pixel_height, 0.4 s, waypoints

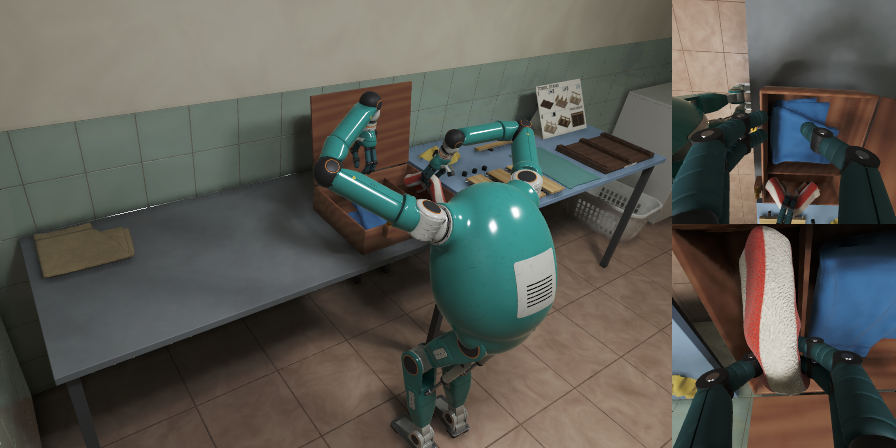R 460 986 1840, -18 94 30, -84 0 -54, 16, tips 0 -19 145, 12 13 146, -12 14 146. L 153 819 1589, -2 100 -1, -54 0 84, 36, tips 0 27 145, 12 -26 147, -12 -26 146. Base. Camera 1153, 4 55 83, 100 -8 0

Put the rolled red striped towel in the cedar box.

R422192082489500493486t500503499i500499500m500498499 L361167334500500500501t500500500i500500500m500500500
